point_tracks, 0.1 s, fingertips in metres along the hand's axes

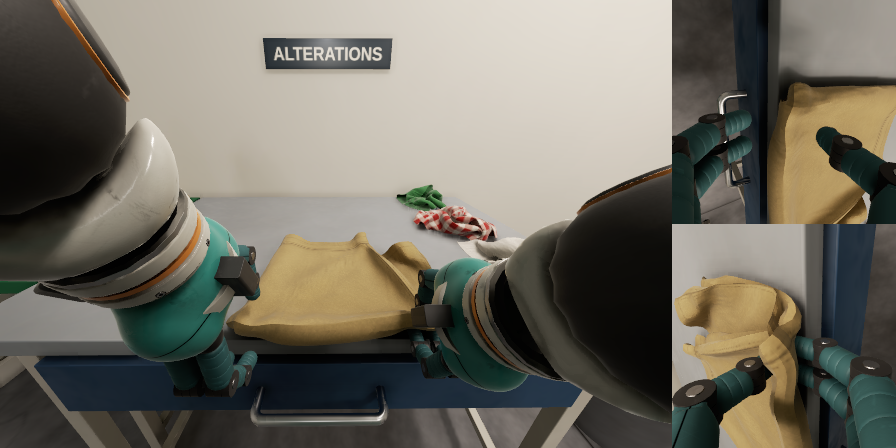R 106 118 271, 0 43 90, -1 90 -43, 4, tips 0 -11 144, 12 10 145, -12 11 145. L -98 104 238, -1 60 80, 0 -80 60, 51, tips 0 34 145, 12 -33 147, -12 -33 147. Base. Head 0 23. Camera 1002, 0 -92 -39
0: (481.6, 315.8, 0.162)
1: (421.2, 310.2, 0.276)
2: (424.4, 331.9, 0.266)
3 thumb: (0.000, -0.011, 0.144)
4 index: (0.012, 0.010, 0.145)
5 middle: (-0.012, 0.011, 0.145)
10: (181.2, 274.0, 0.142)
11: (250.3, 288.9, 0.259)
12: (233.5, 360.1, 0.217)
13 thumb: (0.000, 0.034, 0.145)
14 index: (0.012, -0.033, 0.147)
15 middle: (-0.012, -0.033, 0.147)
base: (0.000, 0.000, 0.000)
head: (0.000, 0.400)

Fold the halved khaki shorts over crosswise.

0: (472.9, 308.8, 0.168)
1: (417.5, 307.7, 0.281)
2: (419.9, 325.2, 0.273)
3 thumb: (0.000, 0.011, 0.132)
4 index: (0.012, -0.007, 0.137)
5 middle: (-0.012, -0.005, 0.138)
10: (180.8, 274.1, 0.142)
11: (250.1, 289.0, 0.259)
12: (233.3, 360.1, 0.217)
base: (-0.006, -0.002, 0.000)
head: (-0.002, 0.400)
